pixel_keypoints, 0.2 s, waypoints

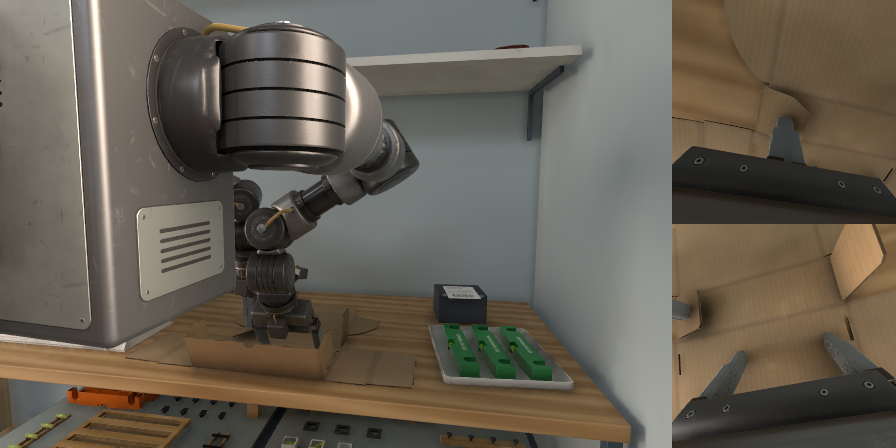R -92 254 904, 12 80 59, 97 2 -23, 106. L -197 225 1009, 2 98 18, 97 3 -22, 0. Base. Camera 365, 0 -99 -10

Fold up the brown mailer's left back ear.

R445629504426685502486693501 L415579503422653503414652503 B500500500
